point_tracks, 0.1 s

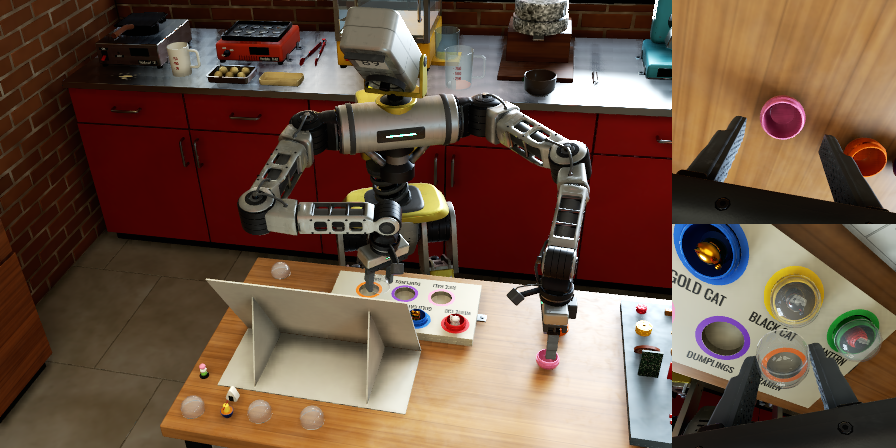R 102 137 1783, -5 72 69, -86 32 -39, 46. L 458 251 1616, 7 83 55, 17 -55 82, 68. Base. Camera 2034, -7 -83 -55
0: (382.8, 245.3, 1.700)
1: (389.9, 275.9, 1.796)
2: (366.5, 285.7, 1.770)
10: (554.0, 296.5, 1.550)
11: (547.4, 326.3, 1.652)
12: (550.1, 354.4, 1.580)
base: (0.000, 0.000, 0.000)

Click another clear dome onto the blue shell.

0: (401.2, 252.8, 1.677)
1: (406.2, 284.4, 1.771)
2: (386.2, 293.0, 1.749)
